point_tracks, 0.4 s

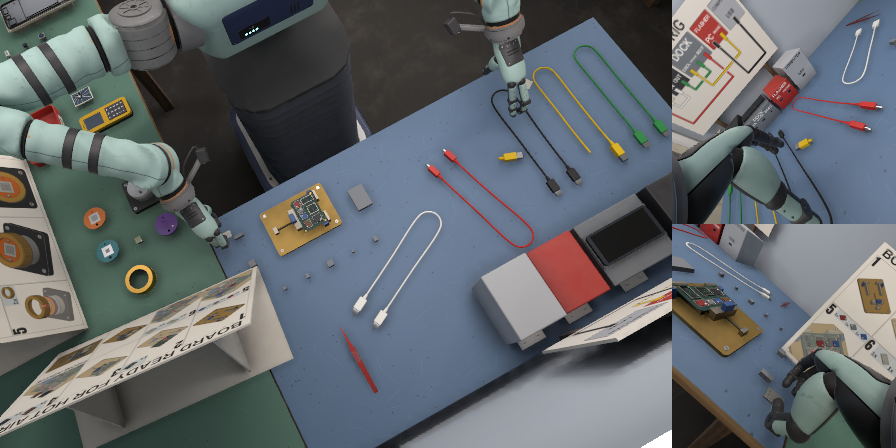R -227 17 1048, 22 26 94, 46 82 -34, 9, tips 14 24 91, 14 55 92, 5 36 62. L 308 -249 980, 10 28 96, -46 -84 29, 81, tips 13 10 103, 18 -89 104, 3 -90 105. Base. Camera 1000, -10 -28 -95
0: (192.7, 215.1, 0.936)
1: (218.5, 225.7, 1.053)
2: (224.1, 237.7, 1.043)
3: (0.014, 0.024, 0.091)
4: (0.014, 0.055, 0.092)
5: (0.005, 0.036, 0.062)
10: (514.7, 52.0, 0.866)
11: (485.1, 69.6, 0.995)
12: (515.0, 110.7, 0.966)
13: (0.013, 0.010, 0.103)
14: (0.018, -0.089, 0.104)
15: (0.003, -0.090, 0.105)
base: (0.000, 0.000, 0.000)

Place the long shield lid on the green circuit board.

0: (197.8, 220.0, 0.950)
1: (223.0, 230.0, 1.068)
2: (228.6, 241.6, 1.058)
10: (514.9, 52.2, 0.866)
11: (485.2, 69.8, 0.995)
12: (515.1, 111.0, 0.966)
